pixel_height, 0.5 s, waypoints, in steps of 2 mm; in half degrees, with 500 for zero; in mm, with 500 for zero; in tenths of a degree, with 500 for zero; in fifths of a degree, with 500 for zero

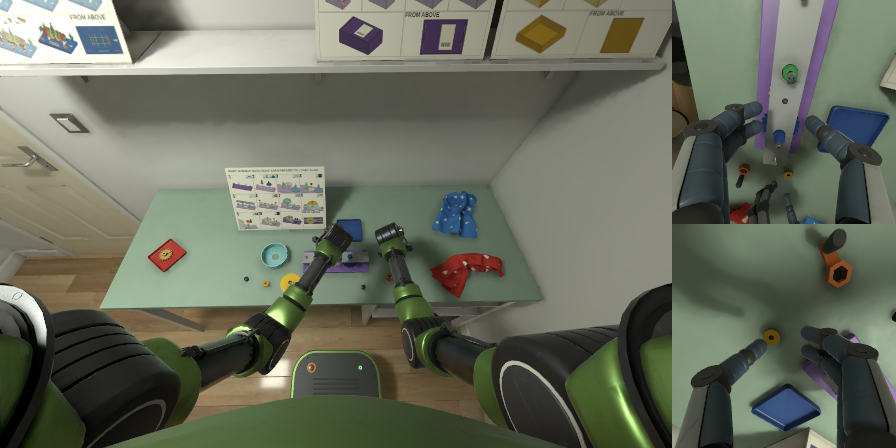R 221 926 460, 0 100 0, -60 0 -80, 36, tips 0 -27 146, 12 26 147, -12 26 147. L -1 879 434, 0 100 -1, -8 1 100, 46, tips 0 32 146, 12 -32 147, -12 -31 147. Base. Head 0 57. Camera 1795, 0 84 54, 100 0 0

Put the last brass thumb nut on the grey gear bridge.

R386246424500500500502t500499500i500501500m500501500 L335250458500375500487t500496500i500503500m500503500 B500500500
